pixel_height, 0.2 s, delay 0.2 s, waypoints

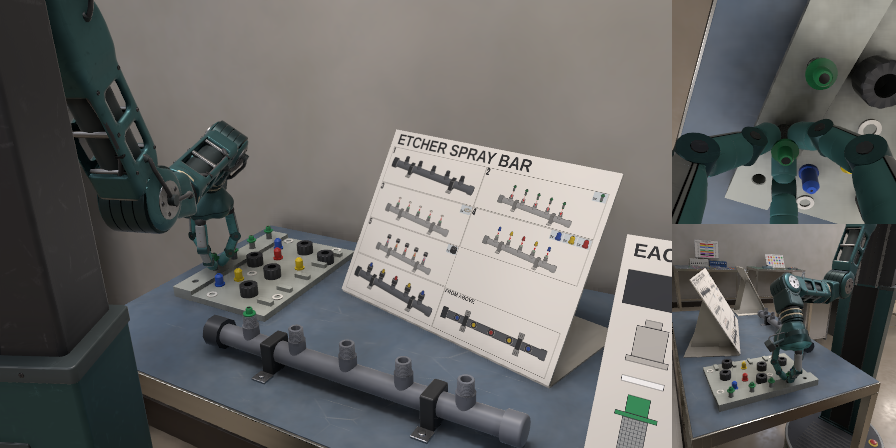R -261 515 1157, 0 100 0, 78 0 -63, 7, tips 0 -12 152, 10 6 152, -10 6 152. Base. Camera 556, -2 37 93, 100 6 0

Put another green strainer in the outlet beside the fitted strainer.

R227249096500519500493t500505497i492496496m508496495 B500500500
